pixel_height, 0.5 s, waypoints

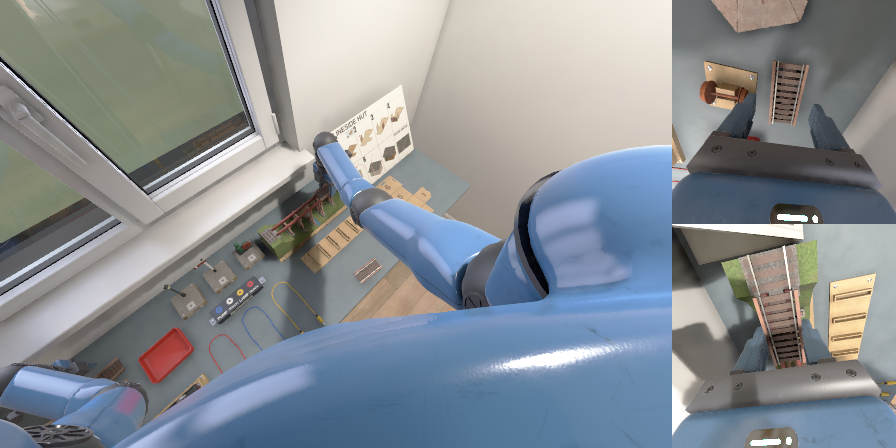R -32 791 598, 0 100 0, 70 0 -72, 47. L -700 869 -30, 0 100 0, -73 0 68, 74. Base. Camera 919, 0 87 49, 100 0 0

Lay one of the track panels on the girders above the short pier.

R327188125500499500511 L094378049 B500500500
